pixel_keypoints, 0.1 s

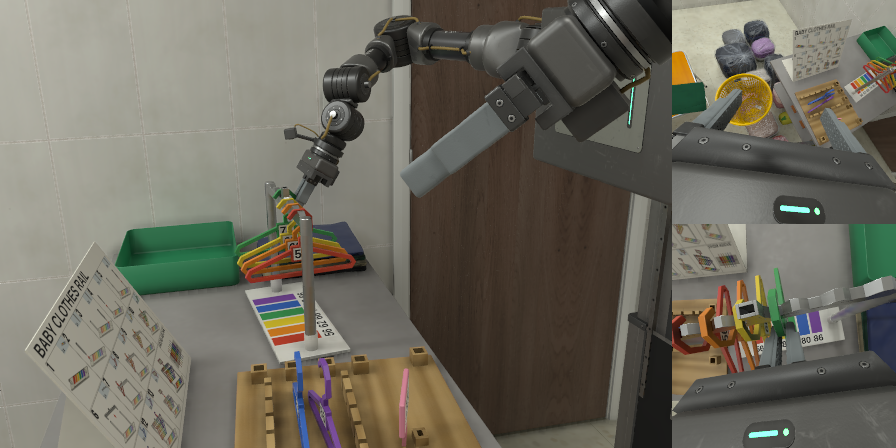R -87 -35 1357, -49 87 10, -31 -28 91, 8. L 81 -49 457, -67 54 51, 42 -29 86, 110. Base. Camera 1472, -3 -95 -30

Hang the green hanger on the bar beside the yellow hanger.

R485406502459481504457477500 L759228500 B500500500
